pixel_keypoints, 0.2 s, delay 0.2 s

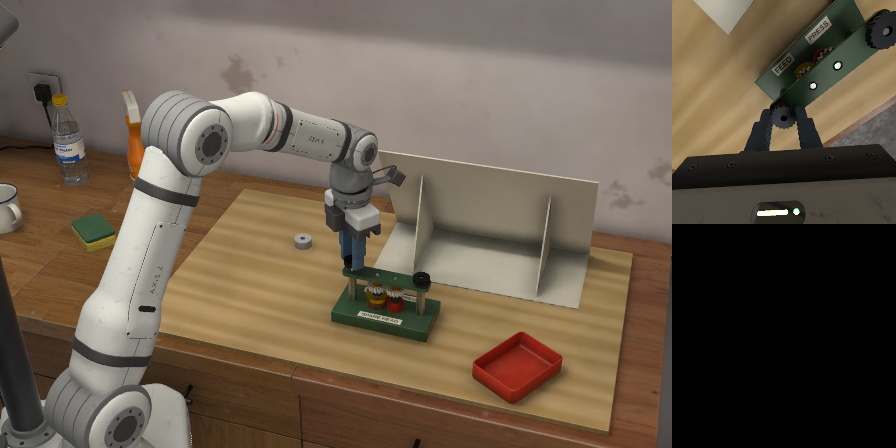R 29 60 1627, 2 83 55, 52 46 -72, 28. Base. Camera 1077, -2 -83 -55

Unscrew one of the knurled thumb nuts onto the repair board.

R514454496508532495520549497 B500500500
